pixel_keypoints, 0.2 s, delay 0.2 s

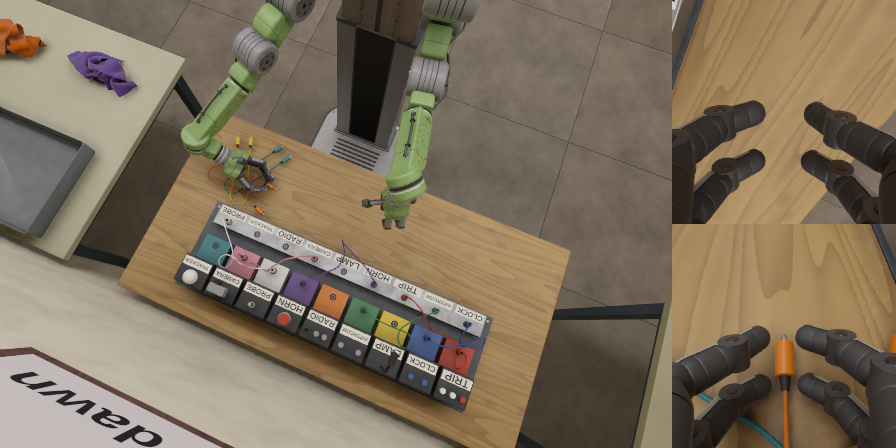R -233 -137 1281, 73 46 51, -41 89 -22, 15, tips 18 -16 147, 18 15 146, -18 17 147, -18 -17 147. L 156 -29 1112, 0 25 97, -8 -97 25, 24, tips 18 20 147, 18 -20 146, -18 -20 146, -18 20 147. Base. Camera 1237, 0 -25 -97

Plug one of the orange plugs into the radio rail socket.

R399409501434429502427447500t500499500i500501500m500500500r500501500 L559464500552470501554496499t500500500i500499500m500500500r500500500 B500500500
